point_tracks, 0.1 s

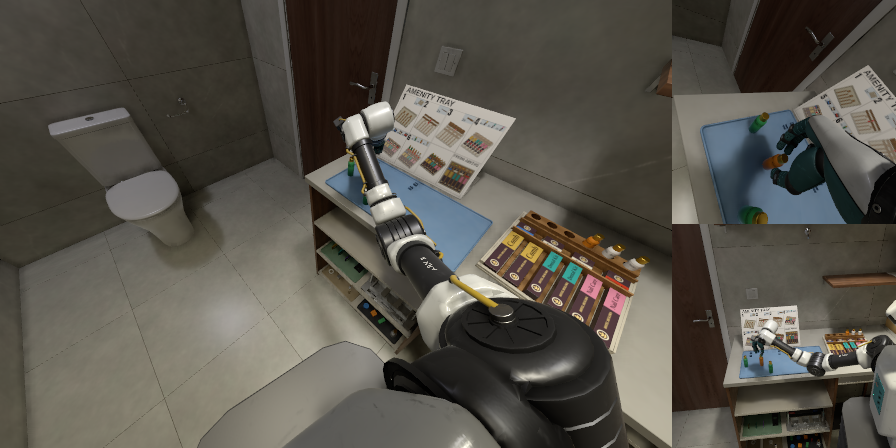R 102 -216 786, -3 65 76, 15 -75 65, 28, tips 15 25 124, 23 68 125, 6 68 125, -10 40 66, -22 39 59. Base. Head -32 47. Camera 579, 2 -65 -76
0: (368.9, 128.1, 0.696)
1: (363.7, 165.3, 0.771)
2: (364.6, 157.6, 0.802)
3: (0.015, 0.025, 0.124)
4: (0.023, 0.068, 0.125)
5: (0.006, 0.068, 0.125)
6: (-0.010, 0.040, 0.066)
7: (-0.022, 0.039, 0.059)
base: (0.000, 0.000, 0.000)
head: (-0.551, 0.815)

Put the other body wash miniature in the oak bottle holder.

0: (372.0, 127.2, 0.700)
1: (366.5, 164.4, 0.775)
2: (367.3, 156.5, 0.807)
4: (0.023, 0.070, 0.125)
5: (0.006, 0.069, 0.125)
6: (-0.010, 0.040, 0.065)
7: (-0.021, 0.039, 0.059)
